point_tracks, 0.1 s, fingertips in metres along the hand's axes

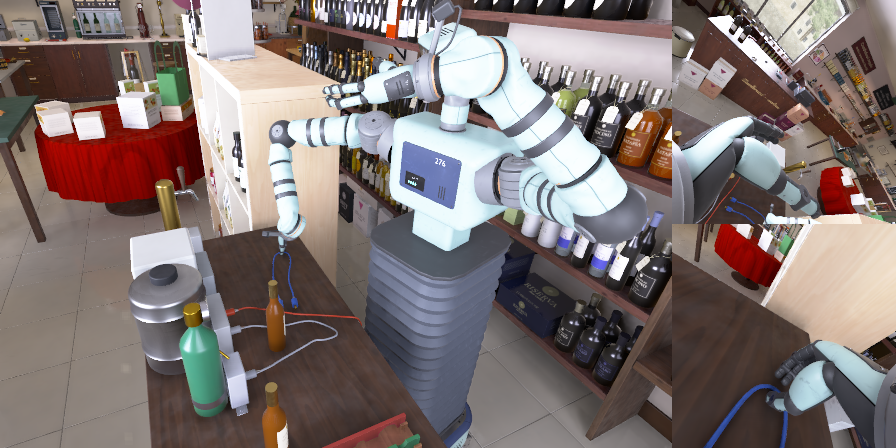R -193 91 1447, -19 83 52, -8 -54 84, 19, tips 12 23 104, 18 56 105, 4 55 105. L 28 -235 653, -49 -41 77, 79 -58 19, 81, tips 13 10 103, 18 -89 104, 3 -89 105. Base. Camera 822, 2 -86 -50
0: (285.1, 220.4, 1.385)
1: (280.6, 252.0, 1.431)
2: (281.0, 245.5, 1.464)
3 thumb: (0.012, 0.023, 0.104)
4 index: (0.018, 0.056, 0.105)
5 middle: (0.004, 0.055, 0.105)
10: (398.5, 88.8, 0.561)
11: (376.9, 60.9, 0.663)
12: (327.8, 93.0, 0.644)
13 thumb: (0.013, 0.010, 0.103)
14 index: (0.018, -0.089, 0.104)
15 middle: (0.003, -0.089, 0.105)
base: (0.000, 0.000, 0.000)

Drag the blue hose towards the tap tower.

0: (285.1, 220.6, 1.386)
1: (280.6, 251.6, 1.434)
2: (280.9, 246.1, 1.461)
3 thumb: (0.013, 0.025, 0.104)
4 index: (0.018, 0.052, 0.105)
5 middle: (0.004, 0.051, 0.105)
10: (398.3, 88.9, 0.561)
11: (376.8, 60.9, 0.663)
12: (327.7, 93.1, 0.644)
